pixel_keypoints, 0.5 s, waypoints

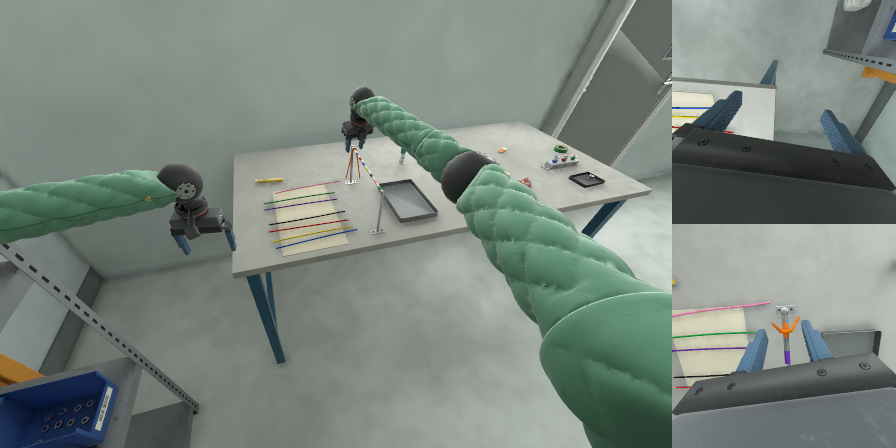R 73 -307 1094, -8 50 86, 91 -31 27, 48. L -339 64 738, 0 74 67, -99 8 -9, 110. Head -7 42. Camera 702, 0 -74 -67

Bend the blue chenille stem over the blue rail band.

R517334441507381437520370448 L359483500349537500399531500
